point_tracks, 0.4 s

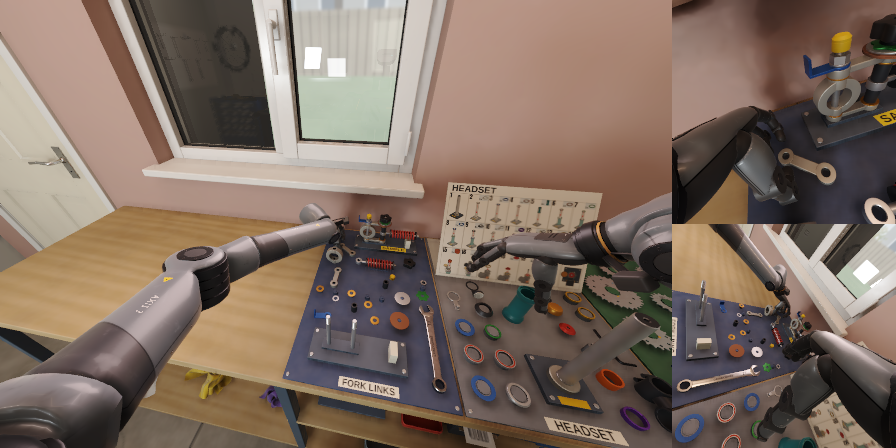R 324 113 428, -1 81 58, -54 -49 68, 96, tips 17 -13 122, 29 106 123, 6 107 125, -18 107 121. L 20 80 852, 34 81 47, -5 52 -85, 23, tips 17 -19 108, 26 -74 109, 6 -44 75, -13 -40 67. Base. Camera 568, 0 -81 -58
0: (538.2, 233.0, 0.358)
1: (539.9, 304.8, 0.389)
2: (475.1, 263.6, 0.468)
3: (0.017, -0.013, 0.122)
4: (0.029, 0.106, 0.123)
5: (0.006, 0.107, 0.125)
6: (-0.018, 0.107, 0.121)
10: (329.2, 218.0, 0.795)
11: (340.0, 247.5, 0.833)
12: (340.4, 240.7, 0.870)
13: (0.017, -0.019, 0.108)
14: (0.026, -0.074, 0.109)
15: (0.006, -0.044, 0.075)
16: (-0.013, -0.040, 0.067)
base: (0.000, 0.000, 0.000)

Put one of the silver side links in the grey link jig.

0: (538.2, 233.1, 0.358)
1: (539.9, 304.8, 0.389)
2: (475.2, 263.7, 0.468)
4: (0.029, 0.106, 0.124)
10: (329.5, 220.1, 0.800)
11: (340.2, 249.3, 0.839)
12: (340.6, 242.5, 0.876)
14: (0.026, -0.073, 0.109)
16: (-0.013, -0.040, 0.066)
